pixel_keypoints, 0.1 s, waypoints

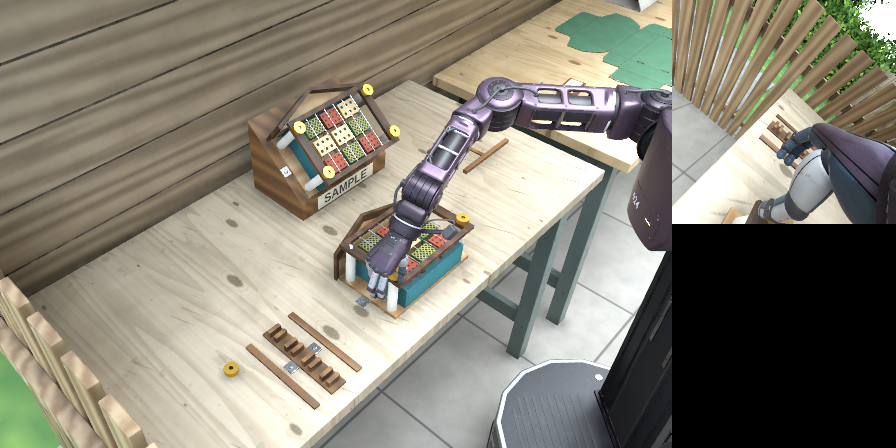R 103 125 1281, 1 74 67, -71 48 -52, 48, tips 11 2 104, 20 63 105, 5 63 105, -8 34 56, -18 33 50. Base. Camera 1076, 0 -74 -67

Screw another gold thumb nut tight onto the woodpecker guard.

R546509522552564517535584524t487518498i500500500m500500500r500500498l501500500 B500500500
